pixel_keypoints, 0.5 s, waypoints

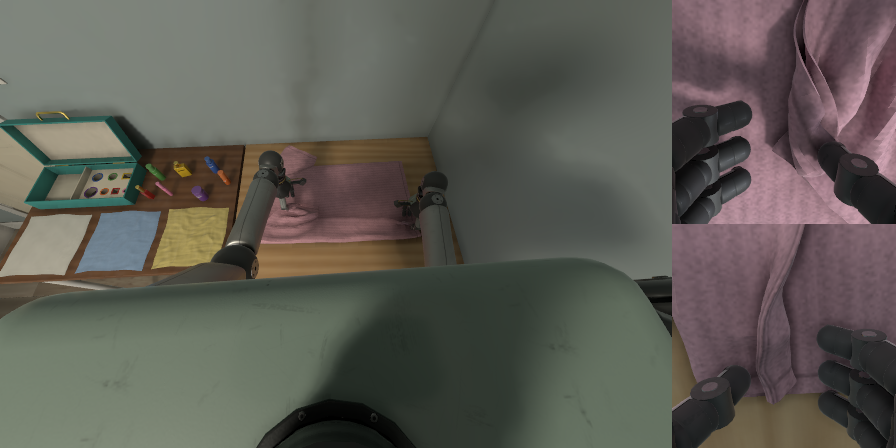R 300 -17 891, 0 45 89, -5 -89 45, 41, tips 0 -30 145, 23 28 146, 0 29 147, -23 28 147. L -203 -96 922, 1 42 91, 7 91 -41, 40, tips 0 30 145, 23 -28 147, 0 -28 146, -23 -27 146. Base. Head -4 66. Camera 847, 0 -40 -91

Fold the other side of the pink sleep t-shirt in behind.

R584469498574500505572483497t500500500i500501500m500500500r500500500 L443439500450475498450453503t500501500i500500500m500500500r500499500 B500500500 E499500
